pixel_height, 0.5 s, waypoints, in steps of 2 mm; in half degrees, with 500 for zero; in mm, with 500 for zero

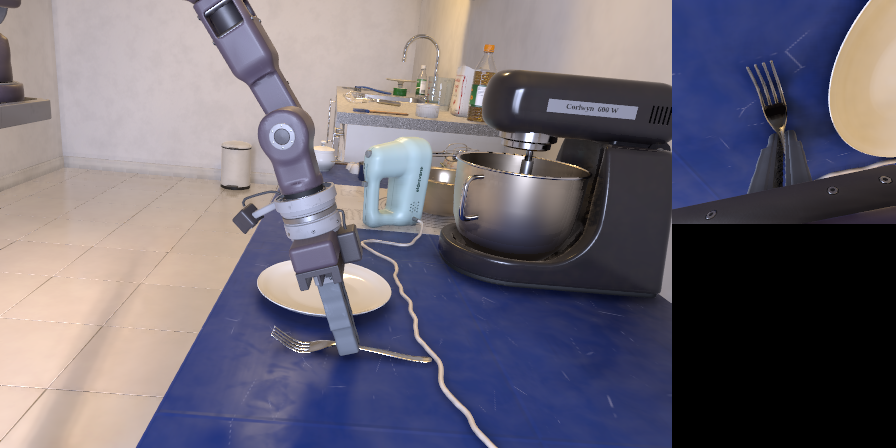R 41 315 545, 34 94 -3, 7 0 100, 6. Camera 1073, 3 30 95, 100 -9 0

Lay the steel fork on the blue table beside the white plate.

R347339379500500500534
